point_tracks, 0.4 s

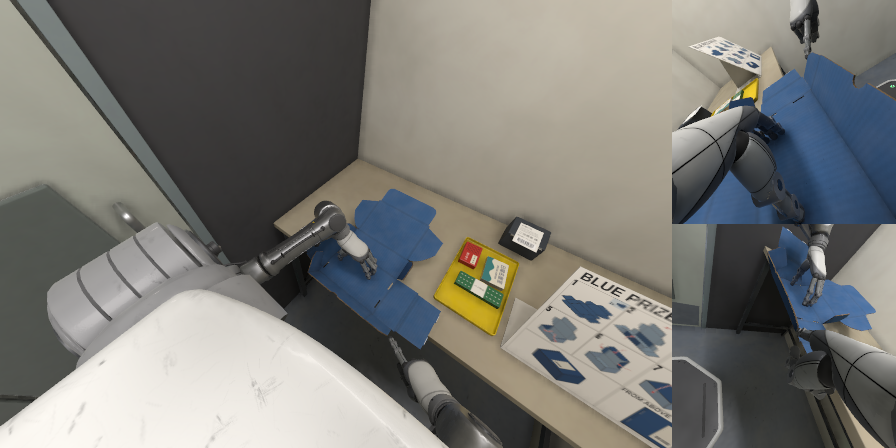R 183 416 574, 1 68 73, -15 -72 67, 0, tips 29 91 94, 29 157 102, 6 43 70, -11 41 64. L 65 153 801, 3 65 76, -86 -38 36, 104, tips 9 10 132, 25 -112 135, 6 -113 135, -11 -113 132. Base. Head 39 50. Camera 1507, 0 -65 -76
0: (419.1, 377.0, 0.486)
1: (408.0, 390.1, 0.567)
2: (405.1, 380.7, 0.580)
3: (0.029, 0.091, 0.094)
4: (0.029, 0.157, 0.102)
5: (0.006, 0.043, 0.070)
6: (-0.011, 0.041, 0.064)
10: (354.4, 246.9, 0.709)
11: (338.4, 258.4, 0.823)
12: (369.0, 273.8, 0.779)
13: (0.009, 0.010, 0.132)
14: (0.025, -0.112, 0.135)
15: (0.006, -0.113, 0.135)
16: (-0.011, -0.113, 0.132)
base: (0.000, 0.000, 0.000)
head: (0.682, 0.870)

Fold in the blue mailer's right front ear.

0: (398.9, 372.3, 0.508)
1: (390.6, 385.6, 0.589)
2: (388.7, 376.5, 0.603)
3: (0.028, 0.090, 0.095)
4: (0.029, 0.158, 0.101)
5: (0.006, 0.043, 0.069)
10: (354.6, 248.5, 0.716)
11: (338.2, 259.9, 0.828)
12: (368.4, 275.1, 0.786)
13: (0.010, 0.005, 0.134)
15: (0.005, -0.115, 0.136)
16: (-0.011, -0.112, 0.132)
